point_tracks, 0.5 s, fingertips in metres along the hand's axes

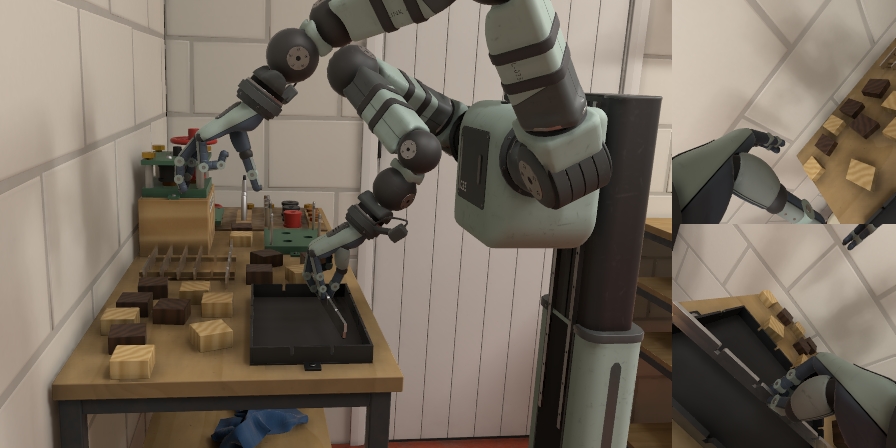R -19 110 1078, -10 97 22, -99 -8 -11, 0, tips 12 32 105, 20 43 106, 5 45 105, -8 36 47. L -160 -55 918, -3 98 22, 99 0 12, 81, tips 13 11 103, 20 -89 104, 6 -89 105, -8 -34 56. Base. Camera 404, 3 -98 -22
0: (330.8, 218.6, 1.052)
1: (329.5, 290.8, 1.079)
2: (317.3, 290.0, 1.077)
3 thumb: (0.012, 0.032, 0.105)
4 index: (0.020, 0.043, 0.106)
5 middle: (0.005, 0.045, 0.105)
6 ring: (-0.008, 0.036, 0.047)
10: (218.6, 95.0, 0.892)
11: (255.9, 183.6, 0.924)
12: (182.3, 182.8, 0.912)
13 thumb: (0.013, 0.011, 0.103)
14 index: (0.020, -0.089, 0.104)
15 middle: (0.006, -0.089, 0.105)
16 ring: (-0.008, -0.034, 0.056)
base: (0.000, 0.000, 0.000)

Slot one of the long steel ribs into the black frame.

0: (329.7, 215.9, 1.070)
1: (328.4, 286.9, 1.097)
2: (316.4, 286.1, 1.095)
3 thumb: (0.015, 0.044, 0.101)
4 index: (0.019, 0.039, 0.104)
5 middle: (0.005, 0.041, 0.103)
6 ring: (-0.008, 0.035, 0.048)
10: (219.2, 94.7, 0.892)
11: (256.4, 183.3, 0.924)
12: (182.8, 182.3, 0.913)
13 thumb: (0.013, 0.010, 0.103)
14 index: (0.019, -0.089, 0.104)
16 ring: (-0.008, -0.033, 0.056)
base: (0.000, 0.020, 0.000)
